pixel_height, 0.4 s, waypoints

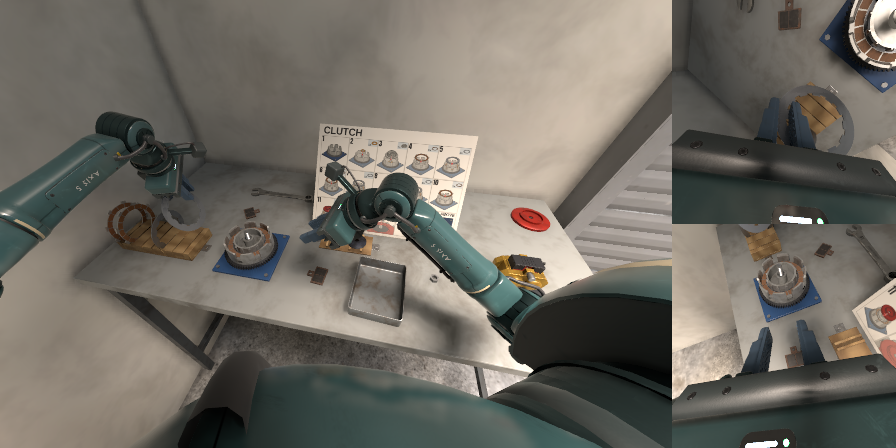R -53 368 360, -71 65 28, 36 -1 93, 33. L -373 364 493, -7 90 43, 15 43 -89, 14. Base. Head -19 44. Camera 534, 0 69 72, 100 0 0

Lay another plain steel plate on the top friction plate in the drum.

R310230166 L216196167499490443486 B500500500 E500500
